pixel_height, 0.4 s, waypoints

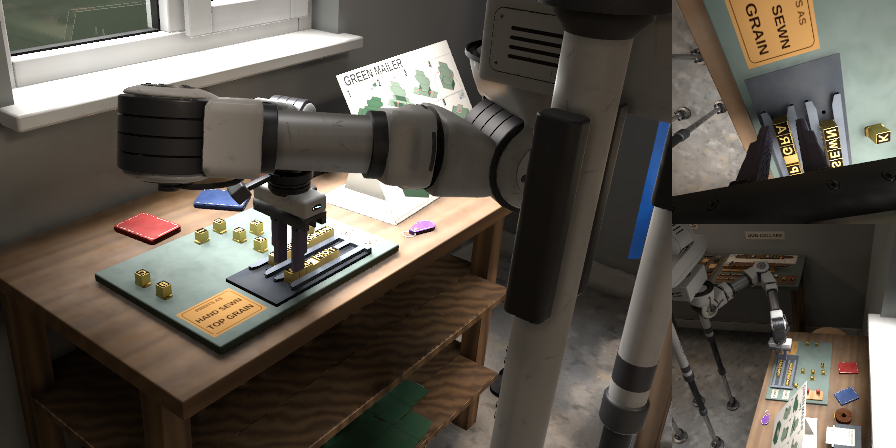R -57 553 1011, 0 100 0, -74 0 67, 28. Base. Camera 618, 1 44 90, 100 -3 0

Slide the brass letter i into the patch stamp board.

R251237071500571500500 B500500500
